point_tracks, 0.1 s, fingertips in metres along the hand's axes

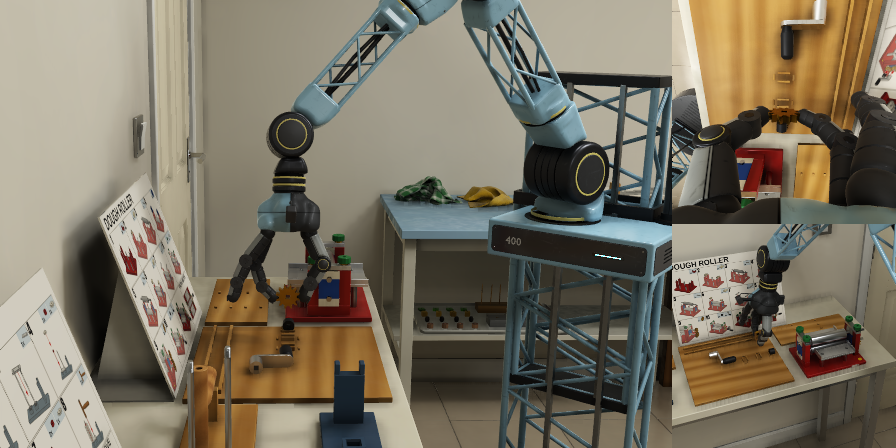R -87 120 1531, -1 100 1, -100 -1 -5, 35, tips 0 -31 175, 30 95 176, 0 27 178, -30 96 176. Base. Camera 1404, 2 -98 -21
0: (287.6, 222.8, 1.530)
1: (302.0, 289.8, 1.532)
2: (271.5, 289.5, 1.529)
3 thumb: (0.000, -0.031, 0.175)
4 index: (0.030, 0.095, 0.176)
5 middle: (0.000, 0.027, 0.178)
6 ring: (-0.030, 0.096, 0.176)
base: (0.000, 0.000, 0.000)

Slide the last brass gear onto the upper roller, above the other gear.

0: (288.4, 196.2, 1.528)
1: (299.2, 263.2, 1.530)
2: (277.0, 263.1, 1.528)
3 thumb: (0.000, -0.014, 0.170)
5 middle: (0.000, 0.002, 0.169)
6 ring: (-0.030, 0.095, 0.176)
